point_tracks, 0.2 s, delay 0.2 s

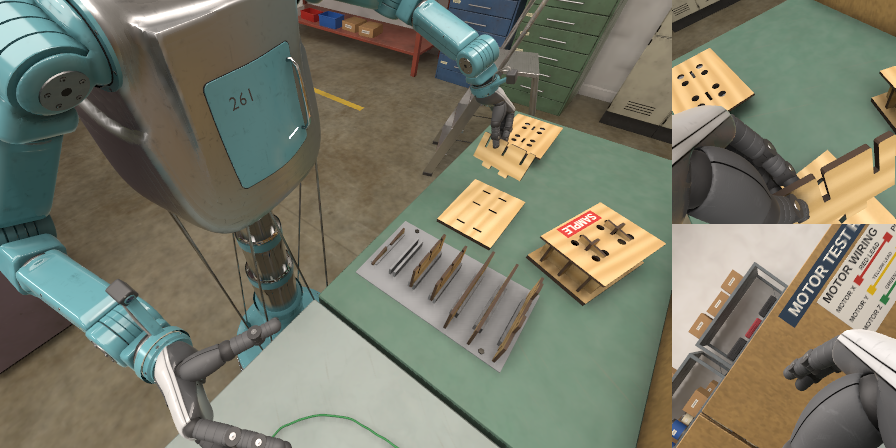R -66 163 339, 97 -23 -4, 15 76 -63, 96, tips 15 -12 123, 21 106 124, 4 106 125. L 418 -210 845, 3 95 30, -80 21 -57, 1, tips 15 -40 125, 21 -56 125, 4 -56 126. Base. Camera 1587, -2 -67 -74
0: (160.9, 404.8, 0.344)
1: (269.8, 327.0, 0.376)
2: (273.1, 447.8, 0.302)
3: (0.015, -0.012, 0.123)
4: (0.021, 0.106, 0.124)
5: (0.004, 0.106, 0.125)
10: (502.5, 91.6, 0.809)
11: (494.9, 141.8, 0.839)
12: (499.0, 141.3, 0.851)
13: (0.015, -0.040, 0.125)
14: (0.021, -0.056, 0.125)
15: (0.004, -0.056, 0.126)
base: (0.000, 0.000, 0.000)

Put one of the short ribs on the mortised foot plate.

0: (161.1, 404.9, 0.344)
1: (269.9, 327.2, 0.376)
2: (273.4, 447.9, 0.302)
10: (508.6, 102.5, 0.880)
11: (503.3, 148.5, 0.904)
12: (505.1, 148.0, 0.919)
13: (0.016, -0.057, 0.119)
14: (0.020, -0.046, 0.122)
15: (0.004, -0.049, 0.123)
